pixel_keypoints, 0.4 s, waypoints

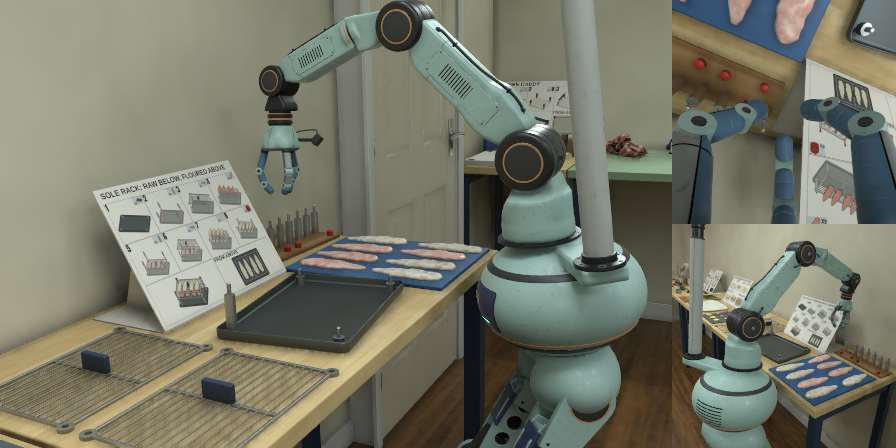R -132 -86 1722, 1 99 13, -59 11 -80, 34, tips 0 -25 146, 22 13 146, -22 12 147. Base. Camera 495, -4 -97 -23

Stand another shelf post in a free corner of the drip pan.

R413410532420481533405484528t500500500i500500500m500500500
